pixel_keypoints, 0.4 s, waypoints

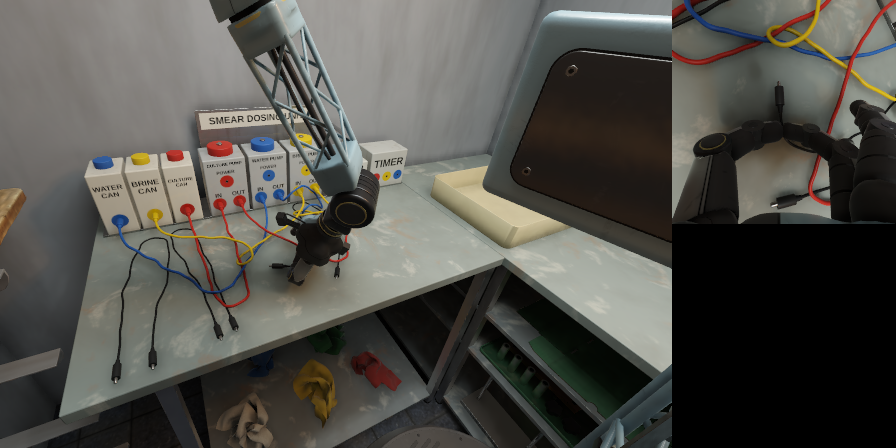R -97 98 757, -47 52 71, 19 -72 66, 0, tips 0 -12 159, 30 95 176, 0 6 162, -30 95 176. Camera 1332, 7 -82 -56

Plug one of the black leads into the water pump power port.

R481525502458566501460556501t500507495i500500500m500488492r500500500
